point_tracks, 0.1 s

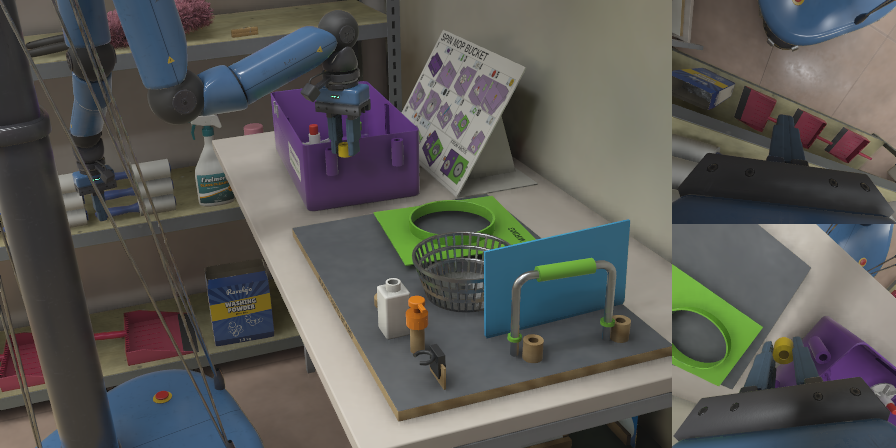R 18 -150 1540, 6 90 43, -86 -16 48, 27. L -604 -23 2043, 6 90 43, -86 26 -43, 0. Base. Camera 1487, -6 -90 -43
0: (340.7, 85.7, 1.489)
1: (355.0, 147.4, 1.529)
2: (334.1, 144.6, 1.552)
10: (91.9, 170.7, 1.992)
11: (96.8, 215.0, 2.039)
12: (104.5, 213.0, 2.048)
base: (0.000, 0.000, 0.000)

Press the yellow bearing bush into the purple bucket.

0: (342.4, 69.4, 1.523)
1: (350.4, 129.4, 1.570)
2: (341.5, 128.2, 1.580)
10: (92.0, 170.7, 1.992)
11: (96.8, 215.0, 2.039)
12: (104.5, 213.0, 2.048)
